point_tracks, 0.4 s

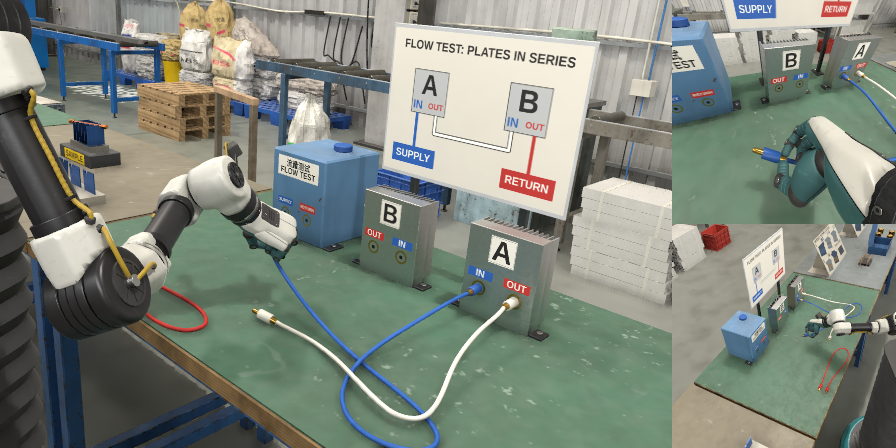R -123 49 1213, -19 61 77, 98 9 17, 0, tips 17 35 106, 19 55 108, 6 45 62, -10 43 56, -22 42 51. Base. Camera 1347, 7 -94 -33
0: (277.0, 209.2, 1.120)
1: (264.1, 248.8, 1.211)
2: (274.9, 249.7, 1.214)
3: (0.017, 0.035, 0.106)
4: (0.019, 0.055, 0.108)
5: (0.006, 0.045, 0.062)
6: (-0.010, 0.043, 0.056)
7: (-0.022, 0.042, 0.051)
base: (0.000, 0.000, 0.000)

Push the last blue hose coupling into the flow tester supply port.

0: (277.7, 209.4, 1.121)
1: (264.8, 248.9, 1.212)
2: (275.4, 249.8, 1.215)
3: (0.018, 0.041, 0.103)
4: (0.020, 0.049, 0.105)
5: (0.006, 0.045, 0.063)
6: (-0.011, 0.043, 0.056)
7: (-0.021, 0.041, 0.051)
base: (0.074, 0.096, -0.075)
